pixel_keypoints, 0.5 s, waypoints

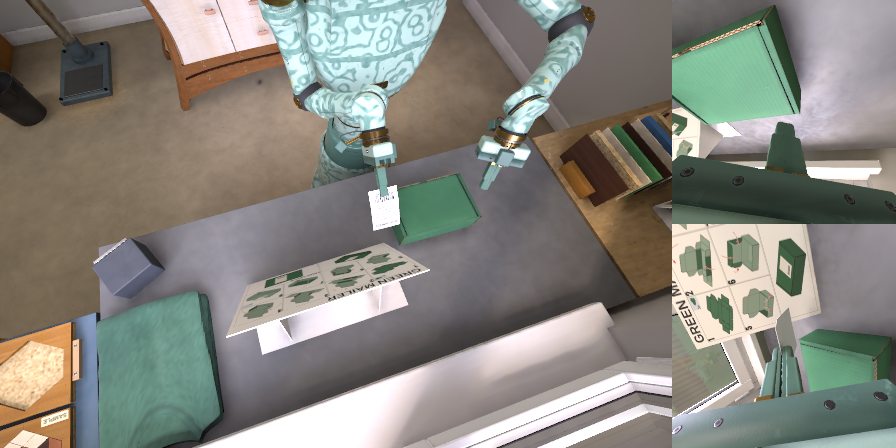R 121 -84 771, 20 93 30, -16 -27 95, 0. L 405 -108 816, -13 77 62, 97 24 -9, 0. Base. Camera 872, 0 -37 -93

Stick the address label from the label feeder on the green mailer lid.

R585379596598442546595444546 L668379500651441499641438500 B500500500
